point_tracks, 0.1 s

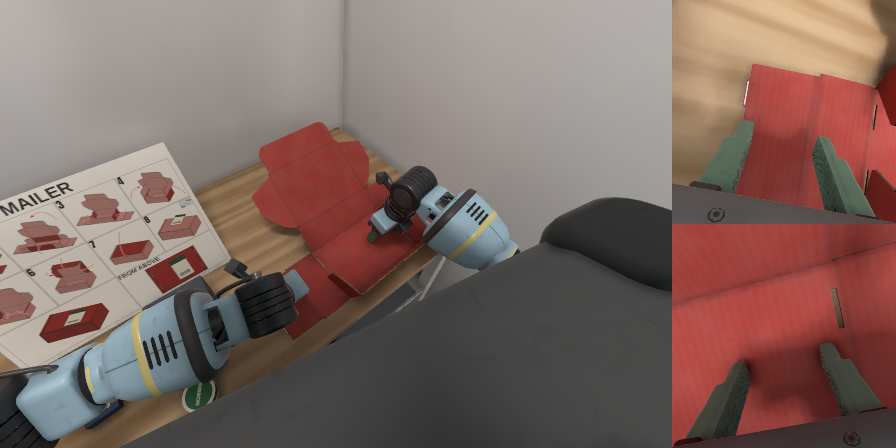R 118 21 743, -17 44 88, 78 -49 39, 60. L -112 152 592, -8 20 98, 79 -59 19, 51. Base. Head -25 52. Camera 614, 0 -62 -79
0: (396.4, 209.2, 0.637)
1: (368.7, 238.9, 0.727)
2: (390.8, 223.7, 0.758)
10: (273.9, 299.4, 0.475)
11: (295.2, 285.2, 0.598)
12: (267.3, 306.7, 0.585)
base: (0.000, 0.000, 0.000)
head: (-0.438, 0.906)

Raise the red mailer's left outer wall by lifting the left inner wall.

0: (396.2, 211.4, 0.643)
1: (368.7, 240.9, 0.733)
2: (390.6, 225.8, 0.764)
10: (278.7, 303.4, 0.488)
11: (294.4, 289.8, 0.614)
12: (263.3, 314.2, 0.591)
head: (-0.436, 0.906)
